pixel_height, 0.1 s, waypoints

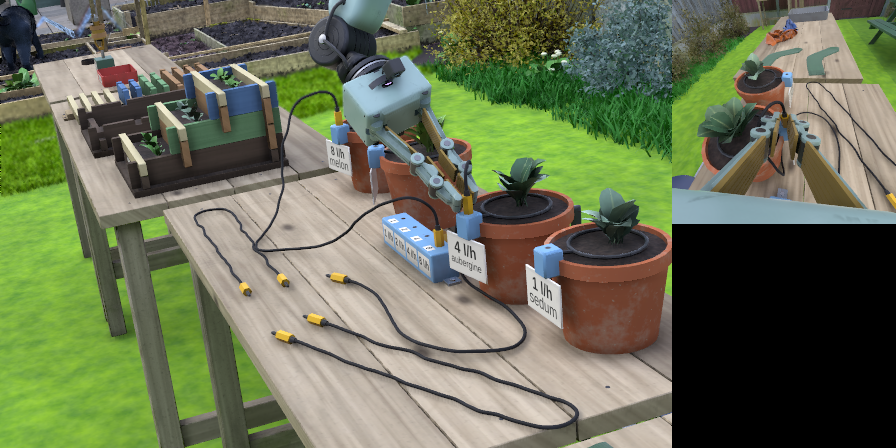R 122 507 1485, 44 57 -69, -89 21 -40, 15. Base. Camera 686, -4 34 94, 99 12 0

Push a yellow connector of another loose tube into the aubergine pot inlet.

R457189181499500501485 B500499500
